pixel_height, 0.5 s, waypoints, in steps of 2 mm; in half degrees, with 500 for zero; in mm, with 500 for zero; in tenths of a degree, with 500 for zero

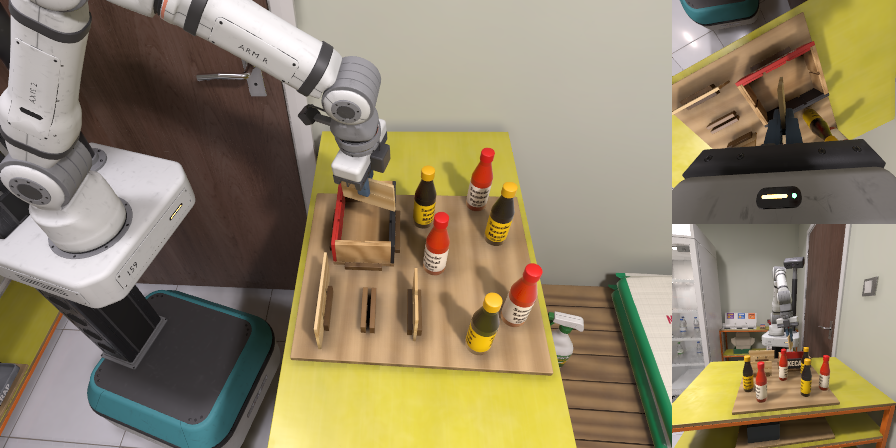R 8 587 569, 6 99 16, 43 -17 89, 5. Base. Camera 1600, -6 77 64, 100 7 0

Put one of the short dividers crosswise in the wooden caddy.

R364171505503460494496 B500500500
